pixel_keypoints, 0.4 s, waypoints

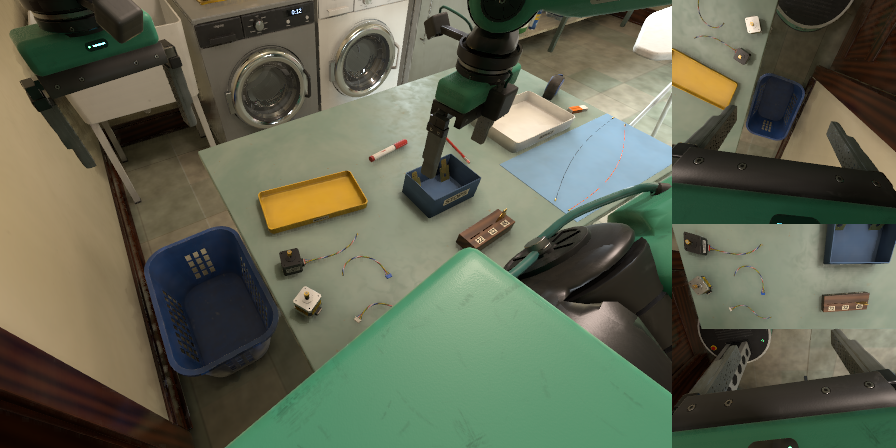R 177 -108 515, 0 64 77, 76 -50 42, 110. L -230 -106 407, 1 65 76, -76 50 -42, 110. Camera 645, 0 -64 -77

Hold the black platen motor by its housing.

R601251485565406480597347496 L266189560283396513367323530
